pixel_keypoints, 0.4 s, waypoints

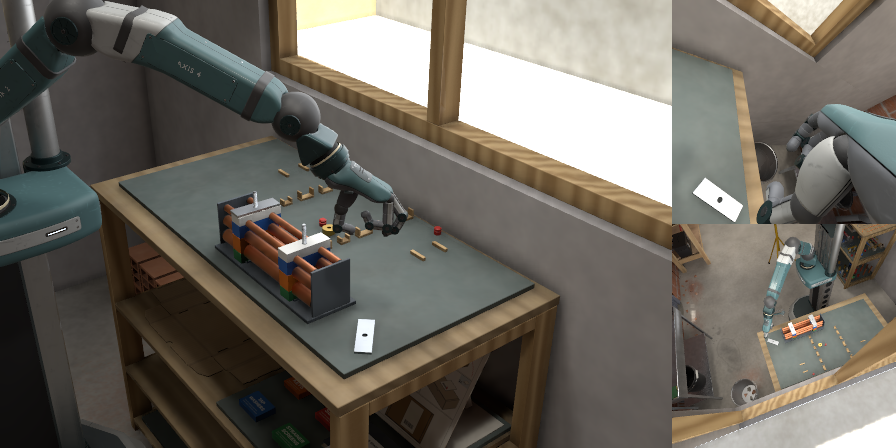R 53 22 1324, 0 90 44, 99 6 -12, 27, tips 16 18 107, 17 76 107, 6 44 74. Base. Camera 853, -1 -88 -47

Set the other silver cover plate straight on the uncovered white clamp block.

R532429505518528504543531505t500501500i500499500m500500500
